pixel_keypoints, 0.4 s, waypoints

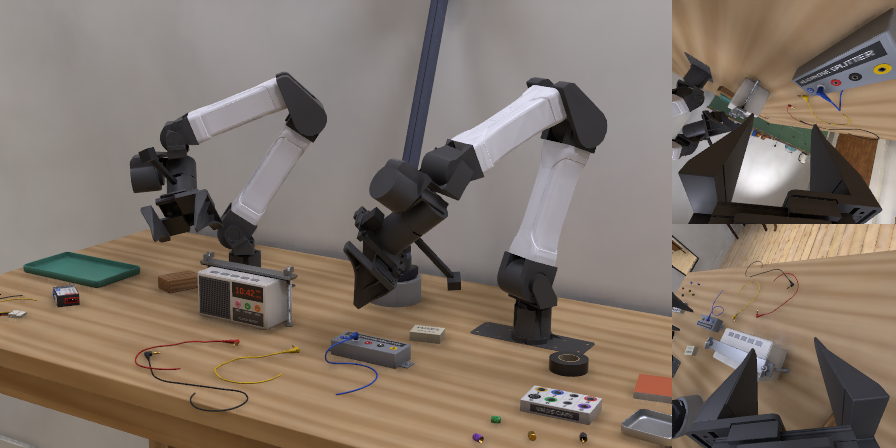R -285 11 1989, 11 78 -61, -97 23 12, 75. L 45 105 1791, -70 56 44, -16 48 -86, 75. Camera 1438, 0 -97 -24

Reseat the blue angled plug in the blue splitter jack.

R338434496353508499331516495 L582534502526608512527588486
